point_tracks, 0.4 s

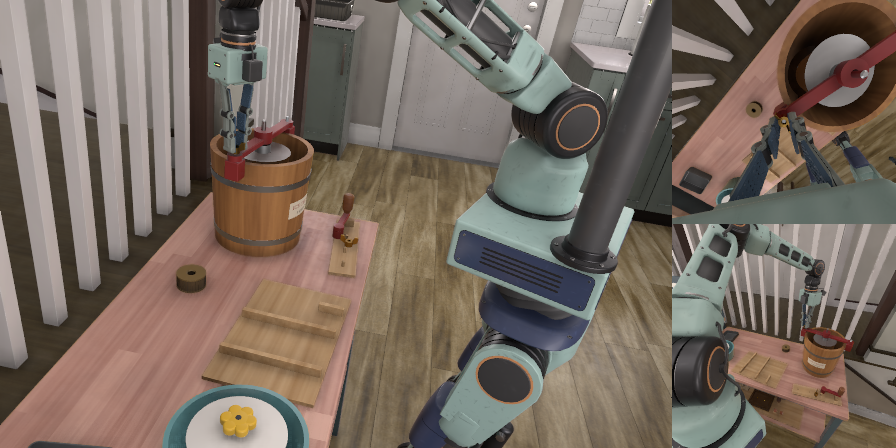R -197 -165 1117, -11 88 47, 65 -29 70, 17. Base. Camera 685, 11 -87 -47
0: (236.4, 78.4, 1.061)
1: (227.3, 140.9, 1.104)
2: (241.8, 137.3, 1.130)
base: (0.000, 0.000, 0.000)

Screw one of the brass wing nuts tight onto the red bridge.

0: (235.2, 78.4, 1.059)
1: (221.7, 143.7, 1.087)
2: (244.5, 135.0, 1.143)
